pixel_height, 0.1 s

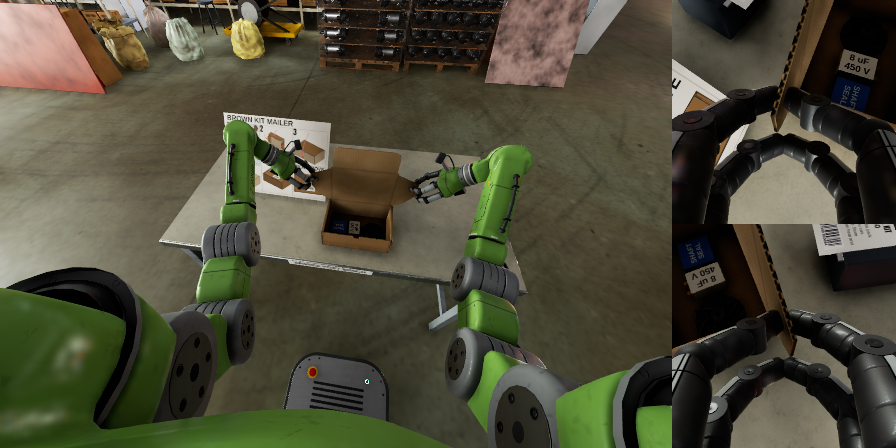R 265 536 520, -59 73 33, 48 0 87, 0, tips 18 -6 146, 18 7 146, -18 5 145, -18 -5 145. L -85 536 574, 67 73 13, 19 0 -98, 0, tips 18 5 145, 18 -8 146, -18 -5 145, -18 5 145. Base. Camera 711, 0 81 59, 100 0 0

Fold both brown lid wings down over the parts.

R416190176500500500500t500526483i500463474m500466475r500534476 L310179175500500500500t500475483i500537474m500534476r500466476 B500500500
